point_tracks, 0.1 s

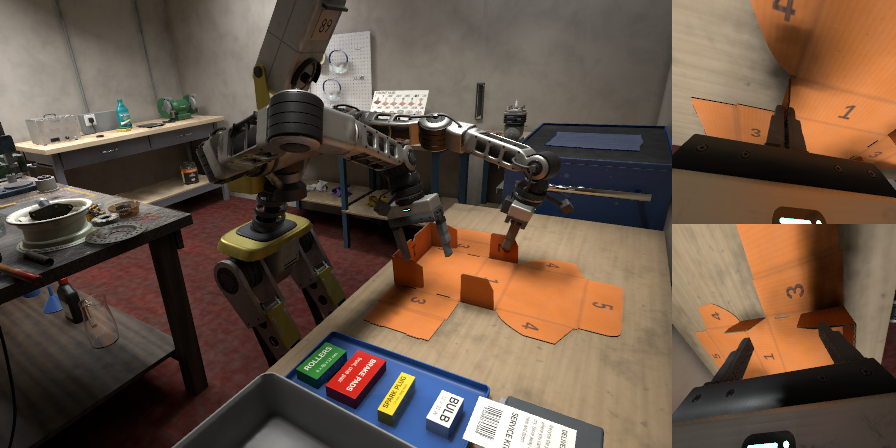R 197 62 901, 32 93 17, -75 13 65, 91. L 428 48 1027, -16 85 50, -55 34 -76, 2. Base. Camera 508, -6 -93 -37
0: (409.3, 199.6, 0.880)
1: (448.7, 249.0, 0.865)
2: (403.4, 253.6, 0.937)
10: (525.5, 199.9, 0.968)
11: (505.9, 244.1, 1.019)
12: (508.0, 240.7, 1.036)
base: (0.000, 0.000, 0.000)

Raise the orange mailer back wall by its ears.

0: (408.7, 202.2, 0.883)
1: (448.4, 251.3, 0.866)
2: (403.0, 256.0, 0.939)
10: (525.7, 200.1, 0.967)
11: (506.1, 244.1, 1.019)
12: (508.0, 241.0, 1.035)
